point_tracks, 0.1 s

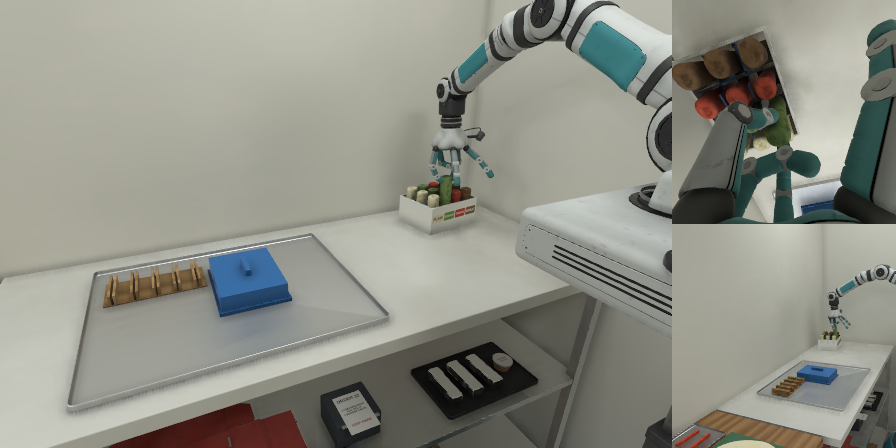R 340 -139 1223, 5 95 32, -64 27 -71, 95, tips 0 -25 146, 111 -36 130, 69 95 129, -15 20 146, 20 6 93. Base. Camera 1375, 0 -92 -39
0: (449.5, 136.5, 1.185)
1: (456.1, 173.3, 1.265)
2: (439.0, 180.8, 1.182)
3: (0.000, -0.025, 0.146)
4: (0.111, -0.036, 0.130)
5: (0.069, 0.095, 0.129)
6: (-0.015, 0.020, 0.146)
7: (0.020, 0.006, 0.093)
base: (0.000, 0.000, 0.000)

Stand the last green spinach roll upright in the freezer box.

0: (448.5, 144.8, 1.194)
1: (454.1, 181.2, 1.269)
2: (439.2, 188.1, 1.197)
3: (0.000, -0.021, 0.145)
4: (0.111, -0.037, 0.129)
6: (-0.013, 0.014, 0.144)
